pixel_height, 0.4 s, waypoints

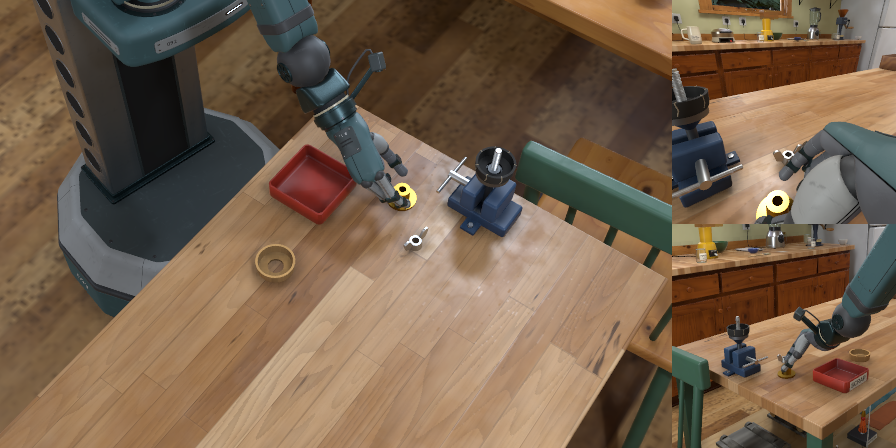R 118 1130 844, 64 77 2, 3 0 -100, 27, tips 15 18 124, 15 77 125, 7 43 71. Camera 1165, 1 83 56, 100 -2 0

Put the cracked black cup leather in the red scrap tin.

R466132156500493492518t500488500i500512500m500500503
